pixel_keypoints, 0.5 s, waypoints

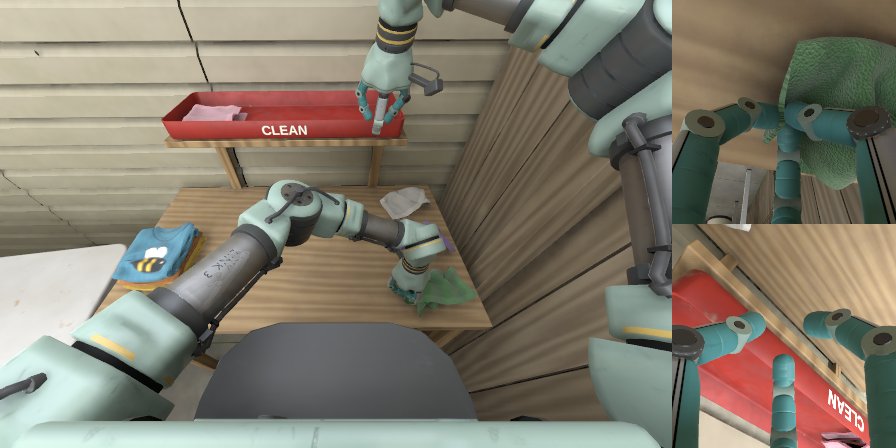R 93 -230 495, 0 40 92, -94 31 -13, 32, tips 0 -24 147, 21 12 147, -21 12 146. L 200 197 649, 8 67 74, 63 -60 48, 0, tips 0 8 142, 6 -6 141, -6 1 141. Base. Head 0 48. Camera 640, 0 -67 -75

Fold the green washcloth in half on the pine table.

R552258499549339498531347500t500500500i500500501m500500500 L545549467550574481543594460t500478484i472519473m529511475 B500500500
